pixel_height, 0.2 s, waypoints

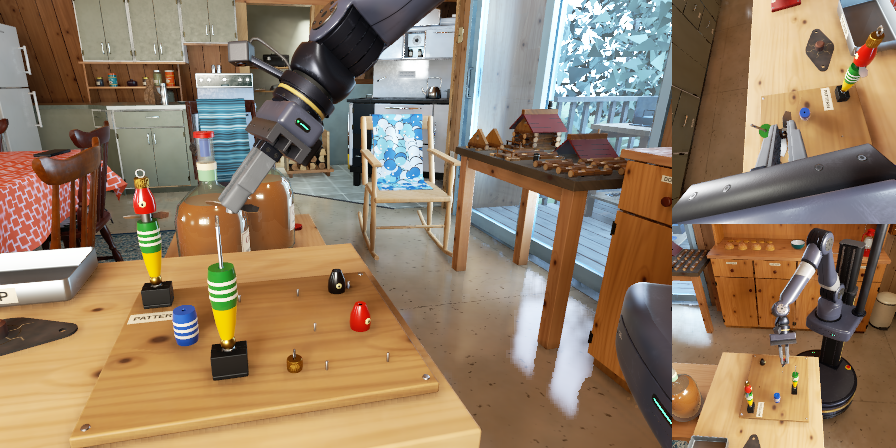R -118 124 474, -58 77 -26, -38 2 92, 12. Camera 320, 0 31 95, 100 0 0

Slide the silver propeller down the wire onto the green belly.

R239188209506486490488
